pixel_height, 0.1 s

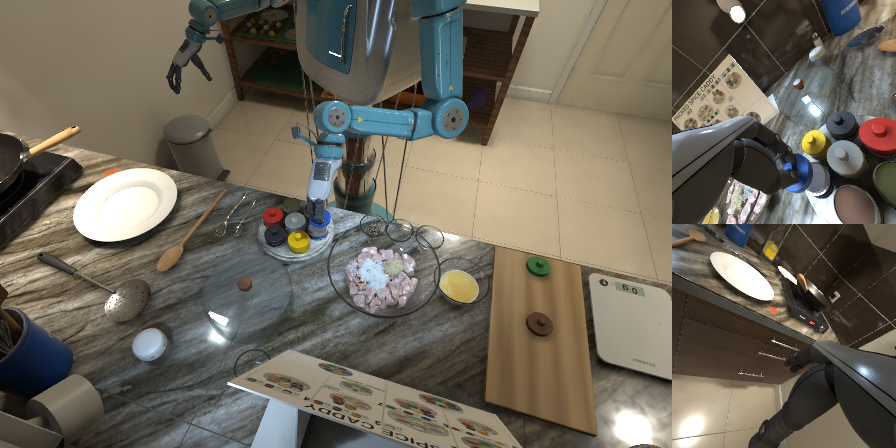R -483 693 1169, 0 100 0, -79 0 -62, 96, tips 15 -12 123, 21 106 124, 4 106 125. L -44 686 593, 1 100 0, 17 0 99, 6, tips 15 -35 125, 24 -55 125, 7 -58 126. Base. Camera 796, -1 78 63, 100 1 0

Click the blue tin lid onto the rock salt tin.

R192083103 L316213098500504501494t501482494i498507497m499510496
